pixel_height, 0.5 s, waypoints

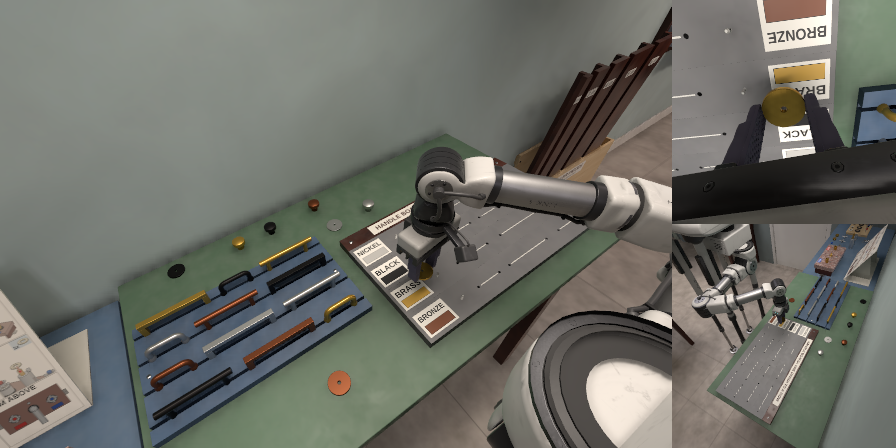R 126 524 382, 0 100 0, -78 0 -63, 40. Base. Camera 613, -6 71 70, 100 8 0

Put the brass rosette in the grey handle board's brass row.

R439266056500504500490 B499500500
